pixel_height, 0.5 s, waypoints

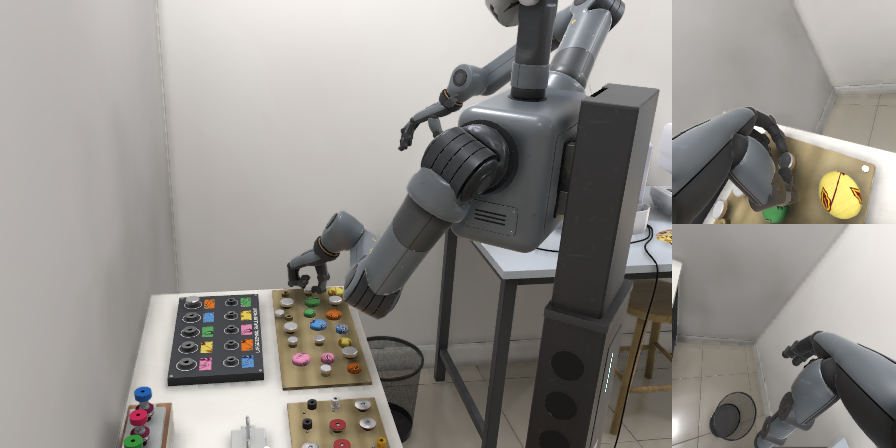R 243 511 1815, 0 100 0, -84 0 54, 96, tips 17 -13 122, 29 106 123, 6 107 125, -18 107 121. L -57 806 1548, 0 100 -1, 88 0 -48, 10, tips 17 -27 107, 26 -65 109, 6 -44 75, -13 -41 66. Base. Camera 818, 1 37 93, 100 -2 0

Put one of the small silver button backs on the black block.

R422148306 L307290012501500499494t500496500i500506499m500500499r500500499 B500500500
